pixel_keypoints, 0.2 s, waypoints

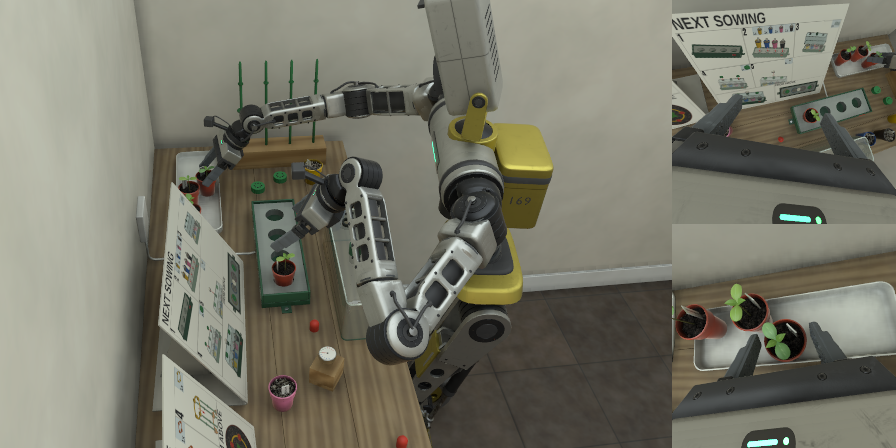R -358 -139 1902, -66 66 37, -25 -65 72, 68. L -92 4 1355, -65 43 62, 30 -61 73, 110. Base. Camera 1231, 5 -75 -65

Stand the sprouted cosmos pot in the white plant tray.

R400361485375422486371393486 L492460500464472500441533500 B500500500
